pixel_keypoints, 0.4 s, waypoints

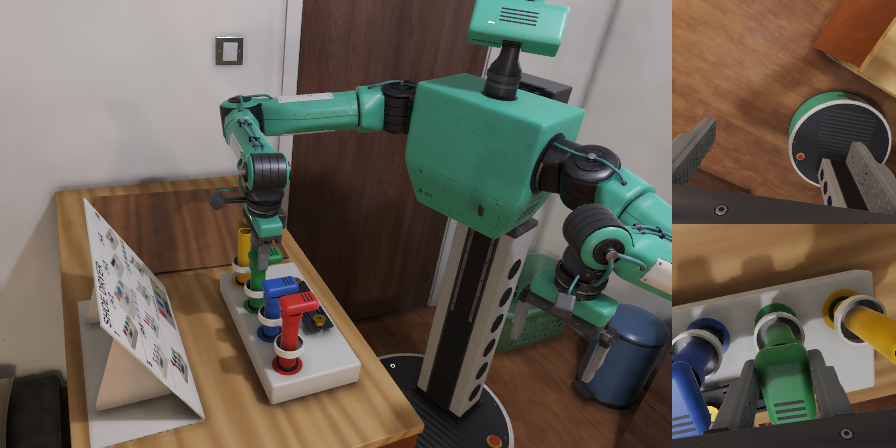R -162 69 1158, -15 81 57, -40 -58 71, 40. L 334 197 853, -10 86 49, -70 -41 58, 110. Base. Camera 833, 11 -86 -49

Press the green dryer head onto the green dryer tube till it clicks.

R425476511426559507418540502 L737593501 B500500500
